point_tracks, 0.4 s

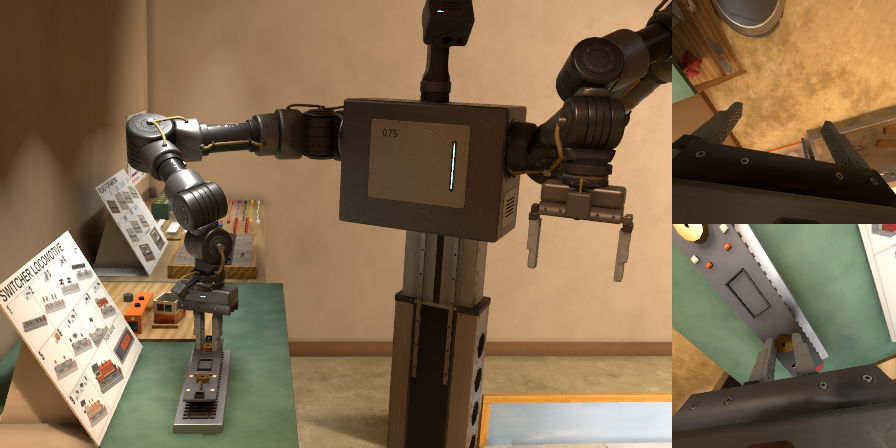R -258 241 1395, -4 98 21, -96 -9 25, 24. L 351 61 1016, -4 98 21, 89 13 -44, 110. Base. Camera 605, 4 -98 -21
0: (207.3, 285.4, 1.369)
1: (217.3, 343.8, 1.390)
2: (197.4, 340.8, 1.400)
10: (583.2, 183.9, 0.991)
11: (621.0, 271.8, 0.987)
12: (528.8, 257.9, 1.044)
base: (0.000, 0.000, 0.000)

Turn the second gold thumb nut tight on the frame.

0: (207.5, 285.4, 1.369)
1: (208.6, 345.6, 1.379)
2: (205.9, 339.2, 1.411)
10: (583.1, 183.7, 0.991)
11: (621.0, 271.7, 0.987)
12: (528.8, 257.8, 1.044)
